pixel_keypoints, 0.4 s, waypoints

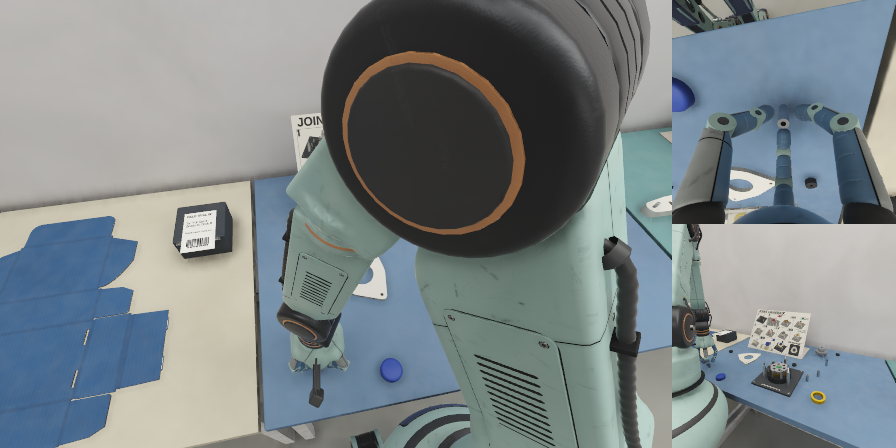R -32 260 634, 0 60 80, -88 -38 29, 27, tips 0 -22 147, 19 11 146, -19 10 147. Base. Camera 700, 0 -60 -80

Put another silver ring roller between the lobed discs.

R480666500489702504477690496t500510500i493497500m509495500 B500500500
